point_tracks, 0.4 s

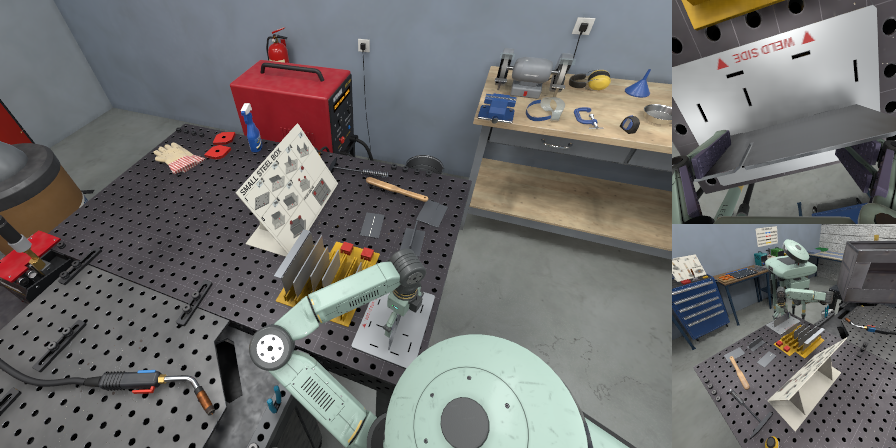R 188 272 1055, 7 68 73, 63 -59 50, 120. Base. Camera 1001, -7 -69 -72
0: (402.9, 294.8, 0.968)
1: (386.6, 335.4, 1.020)
2: (412.9, 300.3, 1.090)
base: (0.000, 0.000, 0.000)

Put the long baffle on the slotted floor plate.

0: (401.9, 293.9, 0.968)
1: (383.1, 332.5, 1.025)
2: (414.1, 301.0, 1.086)
